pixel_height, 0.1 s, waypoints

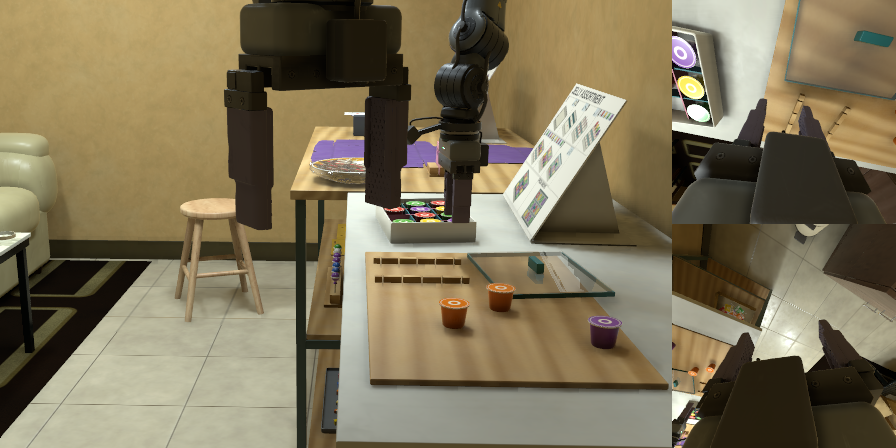R -9 110 520, 0 100 0, -80 0 -60, 94. L 204 301 1307, 1 100 0, 8 0 -100, 48. Base. Camera 389, 0 24 97, 100 -1 0

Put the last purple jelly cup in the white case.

R321197279 L495228088 B500500500
